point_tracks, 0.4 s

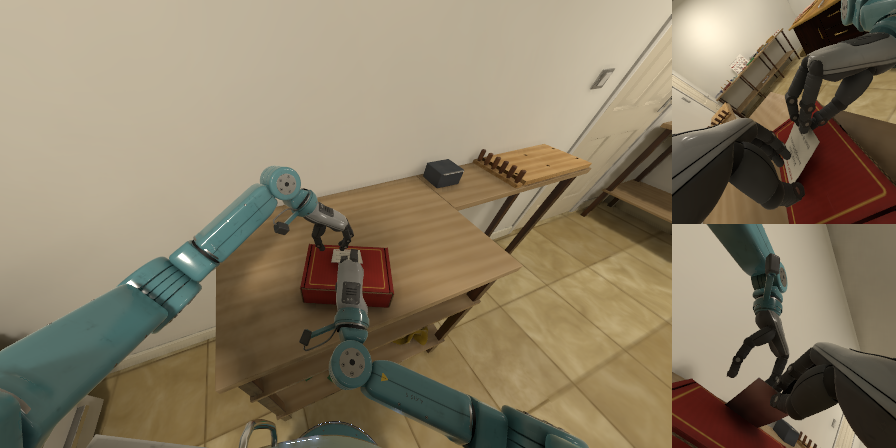R 28 91 543, 6 -23 97, 10 -97 -24, 0, tips 15 39 124, 22 49 125, 5 51 125. L -10 58 593, -1 73 69, -99 8 -9, 36, tips 15 -21 124, 21 -73 125, 4 -72 126. Base. Camera 581, 0 -72 -69
0: (346.3, 285.3, 0.426)
1: (346.3, 264.2, 0.545)
2: (347.2, 256.6, 0.540)
3: (0.015, 0.039, 0.124)
4: (0.022, 0.049, 0.125)
5: (0.005, 0.051, 0.125)
10: (330.7, 210.4, 0.510)
11: (320.5, 246.0, 0.590)
12: (341.6, 244.1, 0.595)
13: (0.015, -0.021, 0.124)
14: (0.021, -0.073, 0.125)
15: (0.004, -0.072, 0.126)
base: (0.000, 0.000, 0.000)

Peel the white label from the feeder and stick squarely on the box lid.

0: (345.4, 300.4, 0.440)
1: (345.6, 276.6, 0.559)
2: (346.5, 269.3, 0.554)
3: (0.017, 0.052, 0.119)
4: (0.020, 0.038, 0.120)
5: (0.004, 0.046, 0.122)
10: (348.7, 223.5, 0.534)
11: (336.6, 255.8, 0.614)
12: (356.8, 254.0, 0.619)
13: (0.015, -0.021, 0.125)
15: (0.004, -0.073, 0.125)
